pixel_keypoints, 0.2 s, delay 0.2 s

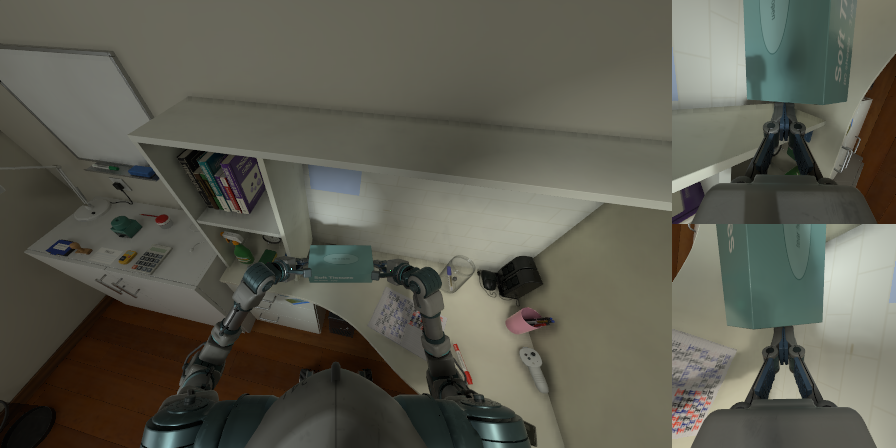R 149 143 806, -42 -7 90, -1 -100 -8, 0. L -114 137 814, 45 -5 89, -2 100 7, 0. Base. Head 0 50. Camera 1028, 0 -64 -77

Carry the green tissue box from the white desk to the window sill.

R562565431537557440537548440 L438562430463555439463546439 B500500500 E501500
